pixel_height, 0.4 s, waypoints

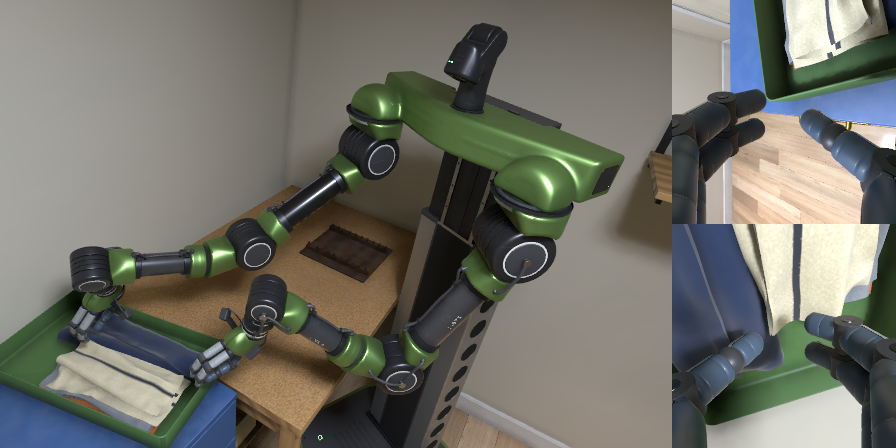R -479 844 772, -35 93 -9, -35 -22 -91, 29, tips 0 -24 146, 12 23 146, -12 22 147. L -177 799 630, -65 68 -34, 41 69 59, 24, tips 0 20 144, 12 -21 146, -12 -21 146. Base. Camera 939, 7 52 85, 99 -13 0

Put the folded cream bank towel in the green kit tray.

R093330091503499497501t500500500i500501500m500500500 L185358127533480478505t500504501i500498501m500498501 B500500500
